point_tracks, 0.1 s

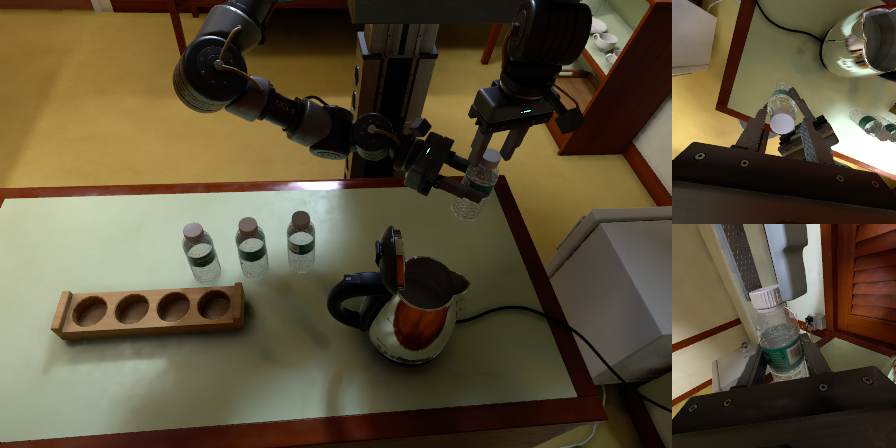R 252 -67 766, 88 44 -16, -45 70 -55, 45. L 251 -112 705, -5 59 80, -95 21 -22, 48. Camera 1568, 5 -60 -80
0: (416.1, 156.3, 0.785)
1: (483.5, 172.8, 0.784)
2: (473.7, 197.0, 0.748)
10: (519.3, 91.5, 0.609)
11: (471.6, 157.4, 0.698)
12: (508.4, 150.0, 0.713)

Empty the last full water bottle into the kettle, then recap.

0: (412.3, 158.1, 0.788)
1: (479.1, 175.8, 0.784)
2: (469.5, 198.2, 0.752)
10: (526.6, 78.8, 0.592)
11: (476.4, 148.5, 0.679)
12: (513.8, 141.3, 0.695)
